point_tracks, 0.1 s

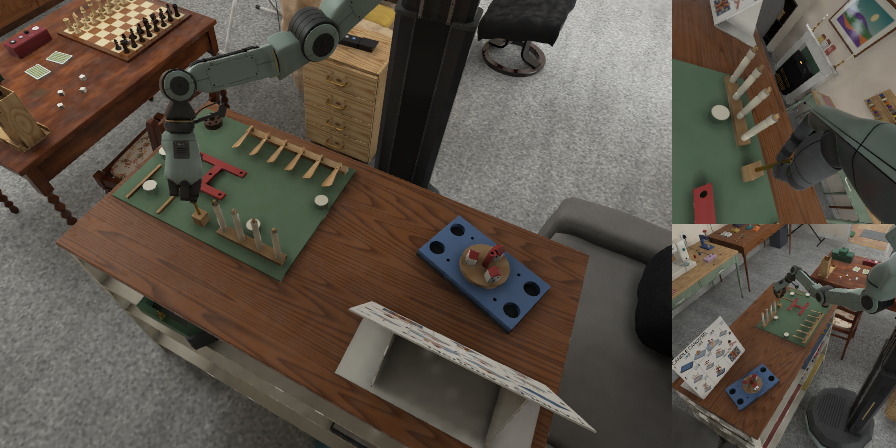R -358 -73 1068, -22 58 78, 21 81 -55, 0, tips 19 43 149, 22 65 151, 8 53 80, -13 49 72. Base. Camera 1851, 2 -57 -82
0: (188.9, 160.0, 0.974)
1: (190.9, 190.7, 1.074)
2: (191.1, 196.9, 1.063)
3: (0.019, 0.043, 0.149)
4: (0.022, 0.065, 0.151)
5: (0.008, 0.053, 0.080)
6: (-0.013, 0.049, 0.072)
base: (0.000, 0.000, 0.000)

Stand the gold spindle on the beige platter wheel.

0: (186.6, 153.8, 0.958)
1: (188.7, 185.5, 1.057)
2: (188.9, 191.8, 1.046)
3: (0.020, 0.050, 0.147)
4: (0.023, 0.058, 0.148)
5: (0.008, 0.053, 0.077)
6: (-0.013, 0.050, 0.069)
